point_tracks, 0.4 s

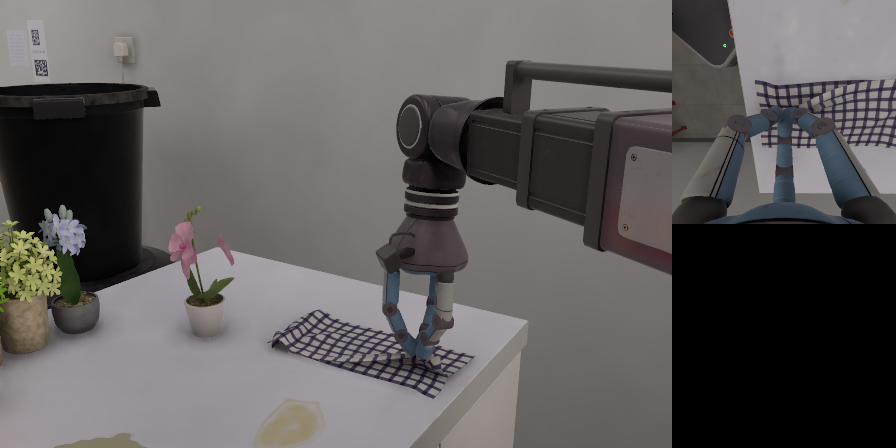R 96 137 765, -6 98 18, -44 -19 88, 0, tips 0 -9 148, 5 4 148, -6 4 148. Camera 1367, 0 -96 -28
0: (426.9, 240.0, 0.743)
1: (422.9, 344.5, 0.756)
2: (413.4, 338.4, 0.774)
3: (0.000, -0.009, 0.148)
4: (0.005, 0.004, 0.148)
5: (-0.006, 0.004, 0.148)

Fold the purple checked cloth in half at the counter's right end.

0: (445.2, 229.0, 0.765)
1: (430.5, 333.4, 0.758)
2: (416.0, 326.2, 0.784)
3: (0.000, 0.007, 0.139)
4: (-0.015, -0.008, 0.134)
5: (0.012, -0.007, 0.134)
